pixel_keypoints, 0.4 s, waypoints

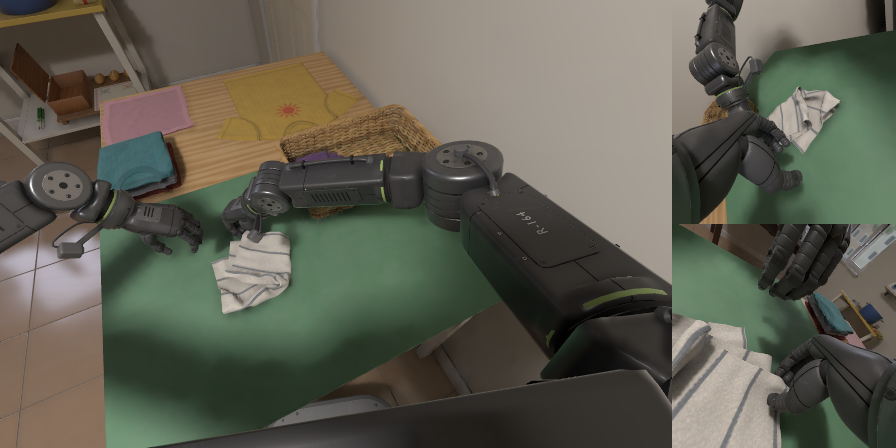R -201 22 668, 0 57 82, -94 -27 19, 21, tips 11 18 105, 18 51 106, 3 53 105, -11 53 102, -23 55 92. L -295 47 573, 0 57 82, -98 15 -11, 34, tips 13 -16 104, 18 -62 105, 3 -62 105, -11 -63 102, -23 -64 91. Base. Head -8 55. Camera 1374, 0 -57 -82

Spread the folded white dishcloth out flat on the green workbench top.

R395463504413516506405513501t501510500i500489499m500491500r500492500l500492500 L313478501332538501357532500t500500500m500500500r500500500l500500500
